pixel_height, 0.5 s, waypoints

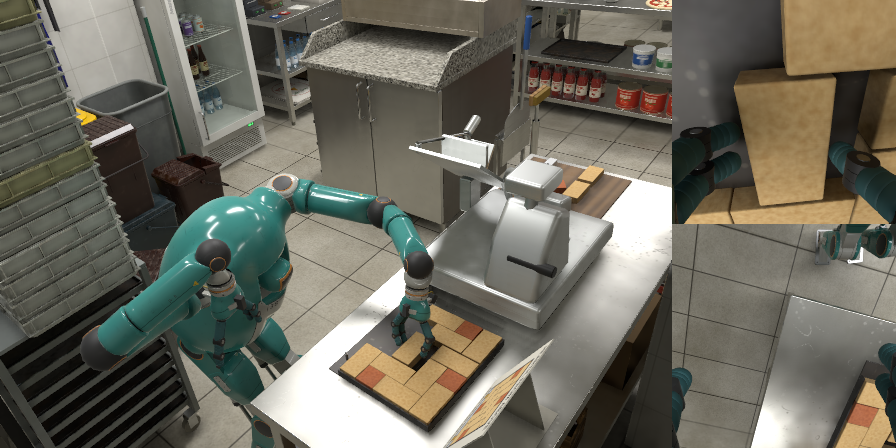R -334 929 957, 0 100 0, 41 0 91, 126, tips 0 -75 146, 12 74 147, -12 74 147. L 69 1156 1107, -14 96 -23, 66 -9 -75, 62, tips 0 41 146, 12 -38 146, -12 -38 147. Base. Camera 1190, -6 56 83, 99 12 0

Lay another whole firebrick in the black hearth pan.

R236337262i500500500 L411344041506484468501t500501500i500500500m500499500 B500500500
